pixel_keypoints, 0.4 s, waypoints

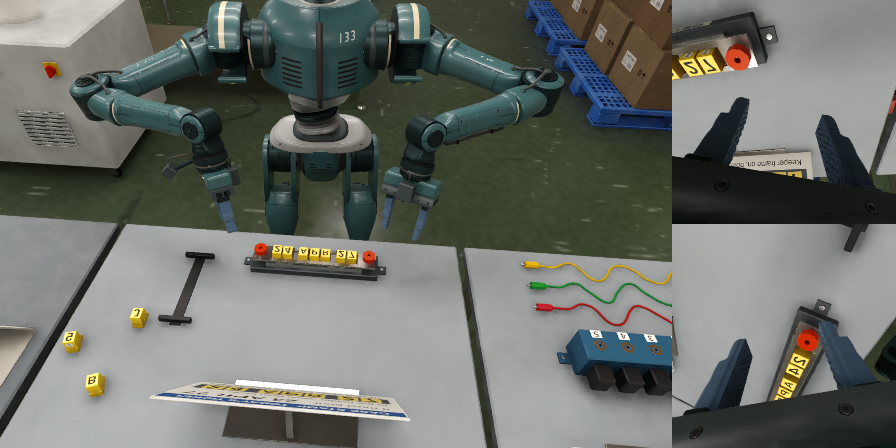R -234 -7 945, 13 88 45, -40 -37 84, 60. L 139 10 936, -16 89 43, 87 33 -36, 60. Base. Camera 822, 2 -71 -71

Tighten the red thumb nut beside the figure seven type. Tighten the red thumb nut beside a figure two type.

done
